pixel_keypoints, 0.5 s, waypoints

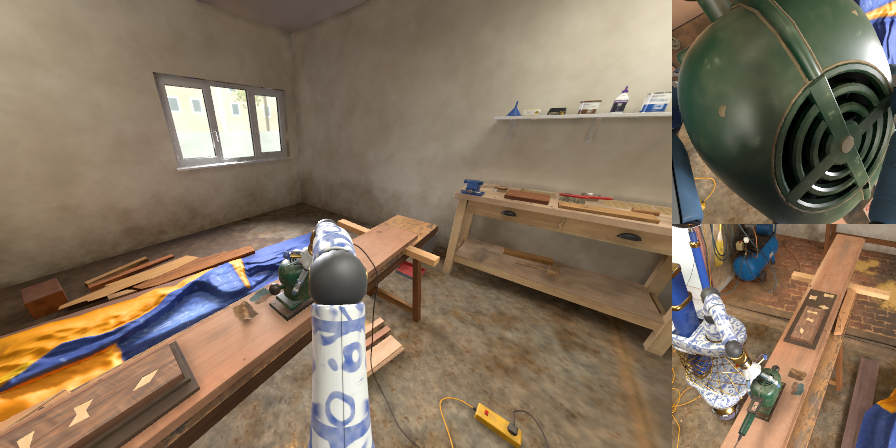R -123 187 839, -38 66 65, 25 -60 76, 142, tips 0 -79 146, 72 43 143, -64 37 147. Base. Head -49 23. Camera 685, 0 -92 -39

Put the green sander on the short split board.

R476537488458588496473544484t500534505i452471506m552471497 B500500500
